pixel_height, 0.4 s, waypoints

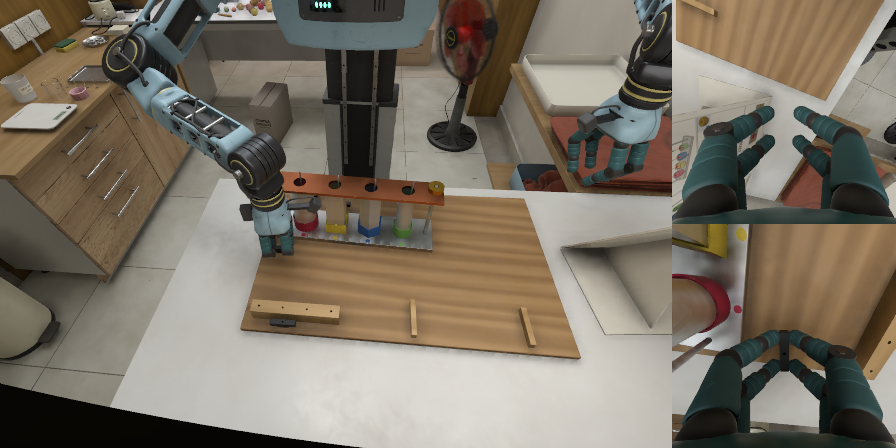R -135 549 410, 0 100 -1, 7 -1 -100, 6, tips 19 -11 131, 19 11 131, -19 12 131, -19 -11 131. L 431 407 454, 0 100 0, -27 0 96, 19, tips 19 18 131, 19 -18 131, -19 -18 131, -19 18 131. Base. Camera 608, -3 76 65, 100 4 0

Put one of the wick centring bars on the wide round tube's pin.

R278189187501509498494t500504499i500494498m500495498r500504499 L590169201500500500499i500499500m500500500r500500500 B500500500
